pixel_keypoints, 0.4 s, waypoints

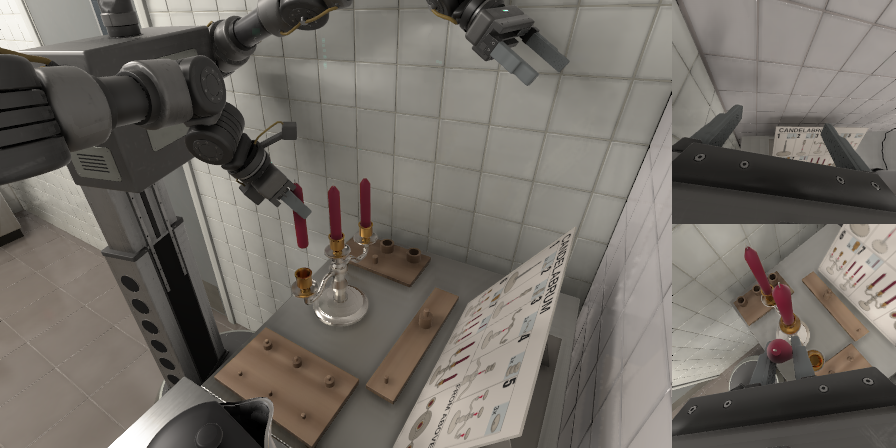R -67 -30 707, 54 51 67, 50 45 -75, 21. L 322 -241 589, 61 75 -24, -72 40 -57, 110. Camera 1507, -5 -84 -54

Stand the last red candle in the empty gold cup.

R417451437460504436465511457 L651195501688278501721257501
